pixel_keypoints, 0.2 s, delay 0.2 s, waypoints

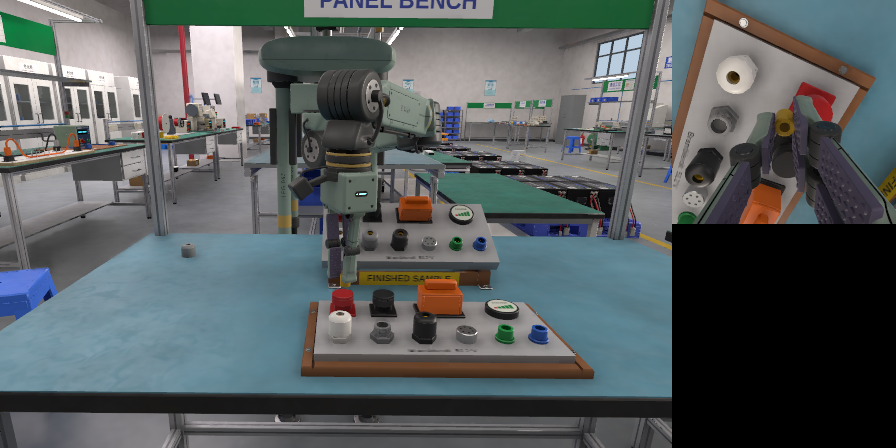R 15 66 626, -2 96 26, -40 -25 88, 13. Base. Camera 336, 1 -97 -26

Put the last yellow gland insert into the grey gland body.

R547476427548606438540598422 B500500500
